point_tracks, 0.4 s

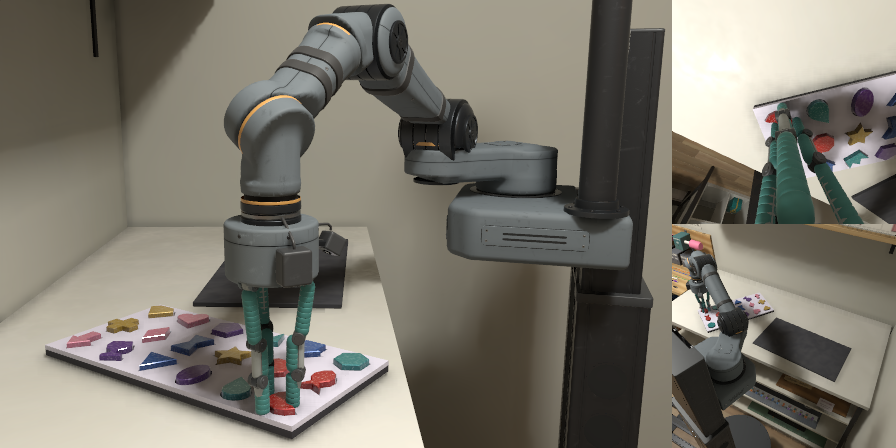R -69 190 785, 0 98 21, -100 -1 6, 25. Base. Camera 1197, 0 -98 -20
0: (271.5, 290.0, 0.760)
1: (293.4, 393.8, 0.783)
2: (253.3, 392.7, 0.786)
base: (0.000, 0.000, 0.000)

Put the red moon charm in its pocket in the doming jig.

0: (271.7, 289.9, 0.760)
1: (300.2, 394.1, 0.783)
2: (246.5, 392.4, 0.786)
